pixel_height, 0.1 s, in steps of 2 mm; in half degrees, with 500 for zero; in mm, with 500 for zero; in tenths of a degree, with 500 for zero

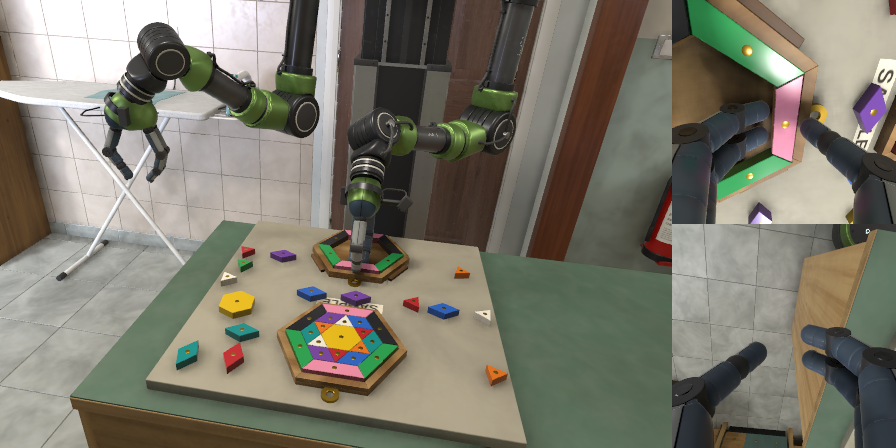R -364 328 833, 0 100 0, 100 0 8, 27, tips 0 -23 145, 12 22 147, -12 22 147. L 63 431 711, -3 98 -18, -16 -19 -97, 25, tips 0 22 145, 12 -20 147, -12 -20 147. Base. Camera 1307, 2 45 89, 100 -5 0

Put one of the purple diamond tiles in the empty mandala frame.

R139171489t500501500i500500500m500501500 L356260438500500500506t500502500i500497500m500496500 B500500500
